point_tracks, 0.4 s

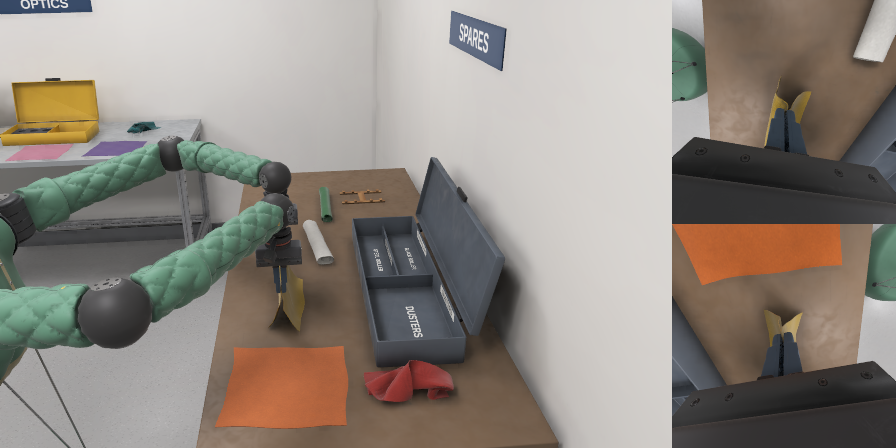R -139 159 1481, 2 91 42, -99 6 -8, 3. L -162 62 1694, 2 91 41, 99 -6 9, 2. Base. Camera 1686, -2 -91 -42
0: (277.1, 243.7, 1.431)
1: (284.6, 285.7, 1.482)
2: (275.6, 286.4, 1.480)
10: (276.3, 206.3, 1.644)
11: (282.7, 244.3, 1.695)
12: (274.9, 244.8, 1.693)
base: (0.000, 0.000, 0.000)

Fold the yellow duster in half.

0: (273.8, 232.5, 1.418)
1: (282.0, 275.4, 1.469)
2: (271.7, 276.1, 1.467)
10: (274.3, 196.2, 1.630)
11: (281.1, 234.8, 1.681)
12: (272.2, 235.3, 1.679)
